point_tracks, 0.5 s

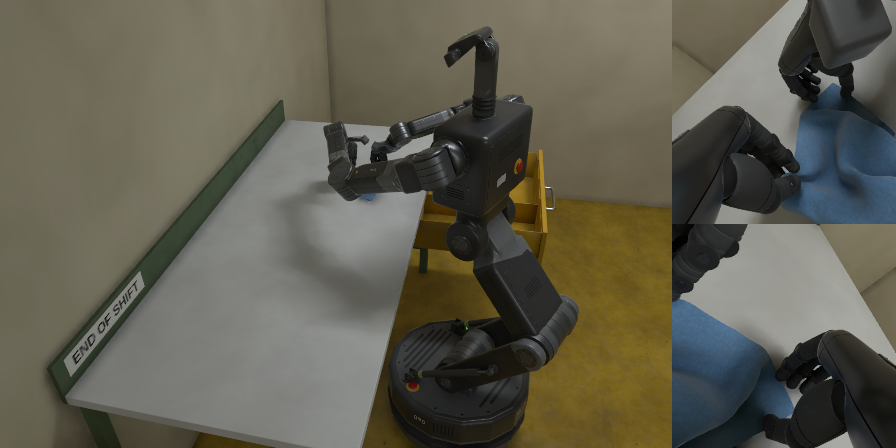R 173 -217 2296, 2 81 59, -53 -49 69, 36, tips 15 21 124, 21 72 126, 4 72 125, -13 73 122, -27 75 110. L 58 -217 2205, 6 81 58, -32 57 -76, 0, tips 16 -37 124, 22 -52 126, 3 -50 125, -13 -47 122, -28 -49 109. Base. Camera 1932, -5 -83 -56
0: (379.3, 141.3, 2.225)
1: (382.7, 171.3, 2.276)
2: (374.5, 165.3, 2.315)
3: (0.015, 0.021, 0.124)
4: (0.021, 0.072, 0.126)
5: (0.004, 0.072, 0.125)
6: (-0.013, 0.073, 0.122)
7: (-0.027, 0.075, 0.110)
10: (348.7, 137.8, 2.135)
11: (349.3, 167.3, 2.197)
12: (350.9, 164.7, 2.213)
13: (0.016, -0.037, 0.124)
14: (0.022, -0.052, 0.126)
15: (0.003, -0.050, 0.125)
16: (-0.013, -0.047, 0.122)
17: (-0.028, -0.049, 0.109)
base: (0.000, 0.000, 0.000)

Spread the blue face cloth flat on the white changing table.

0: (379.4, 143.1, 2.228)
1: (382.5, 172.9, 2.280)
2: (374.7, 166.8, 2.318)
3: (0.015, 0.024, 0.124)
4: (0.021, 0.069, 0.126)
5: (0.004, 0.069, 0.125)
6: (-0.013, 0.070, 0.122)
7: (-0.027, 0.073, 0.110)
10: (348.6, 137.8, 2.135)
11: (349.3, 167.4, 2.197)
12: (350.9, 164.8, 2.212)
13: (0.018, -0.059, 0.116)
14: (0.020, -0.038, 0.120)
15: (0.004, -0.045, 0.122)
16: (-0.013, -0.048, 0.122)
17: (-0.028, -0.048, 0.109)
